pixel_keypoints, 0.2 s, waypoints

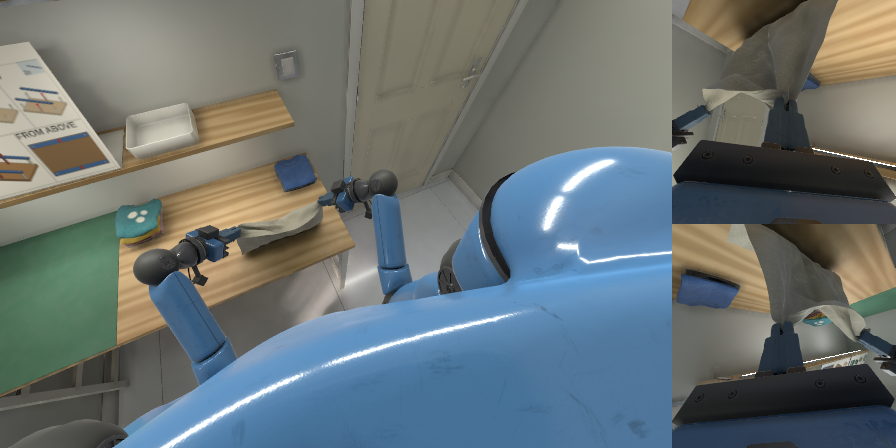R -41 -75 726, -72 12 68, -30 83 -47, 2. L -302 26 667, 31 -28 91, -91 -35 20, 3. Base. Camera 856, 0 -49 -87

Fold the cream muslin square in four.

R517446468487454462485459468 L358533461390503464400509461 B500500500
